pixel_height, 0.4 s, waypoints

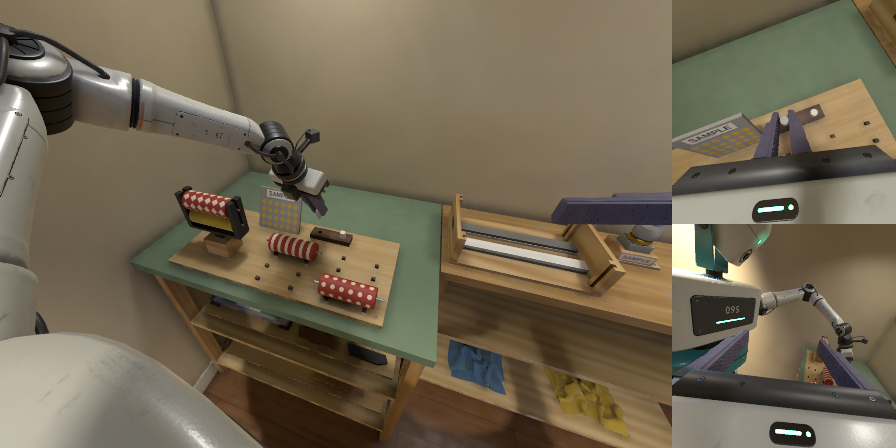R 208 138 119, -99 7 11, 10 -8 99, 128. L -46 396 570, 27 87 42, 85 0 -53, 16. Camera 508, 0 62 79, 100 0 0

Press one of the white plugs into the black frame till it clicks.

R630273370 L312178205500497501484
